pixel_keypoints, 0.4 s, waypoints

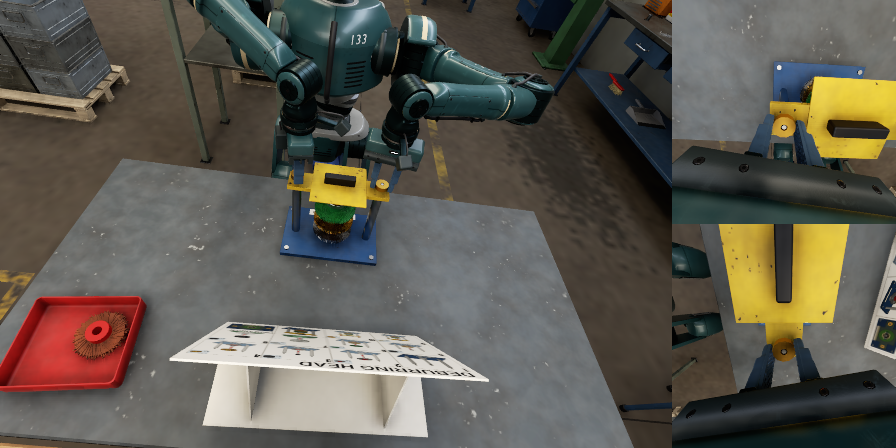R -84 -113 714, -11 61 78, 16 79 -59, 28. L 104 -90 724, -12 62 77, -96 -26 5, 29. Base. Camera 713, 12 -62 -78

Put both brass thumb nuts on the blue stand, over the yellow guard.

R463354500464408507458437492 L559373501533430509558448492
